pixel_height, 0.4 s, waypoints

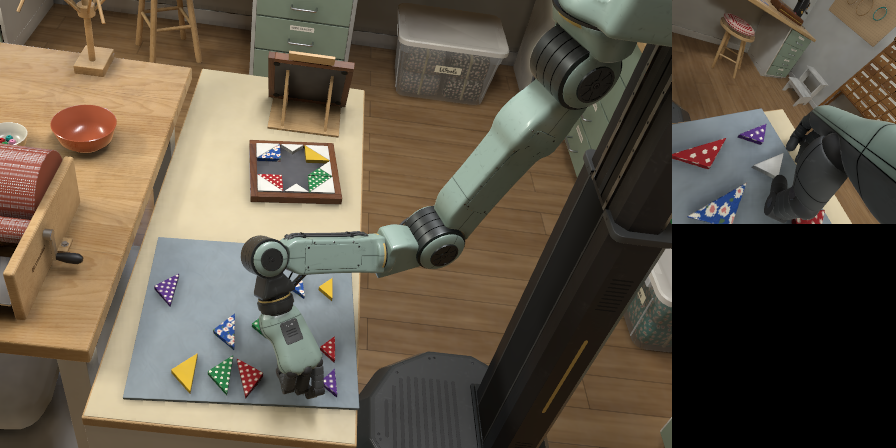R 69 1139 773, 0 100 0, 53 0 -85, 27, tips 22 24 129, 22 88 131, 8 53 90, -13 49 80. Base. Camera 1169, 9 68 73, 99 -13 0

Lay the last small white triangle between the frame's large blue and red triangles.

R296386012500501500501t500500500i501501500m500500500r500500500 B500500500
